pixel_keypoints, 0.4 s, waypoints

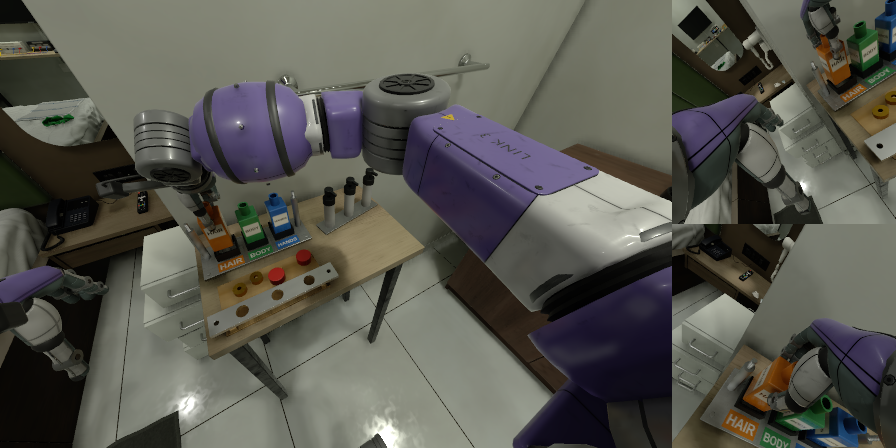R -273 -15 479, 0 71 70, -48 -62 62, 39, tips 15 18 124, 23 72 125, 6 72 125, -11 42 56. L -333 135 300, 0 71 70, 49 62 -62, 96, tips 15 12 123, 21 -106 124, 4 -106 125, -13 -107 122. Base. Head -29 45. Camera 448, 0 -71 -70

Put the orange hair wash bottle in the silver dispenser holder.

R348422517376503525374484505t501517497i499492498m499492498r500500500 L155576501241715498261597501 B500500500
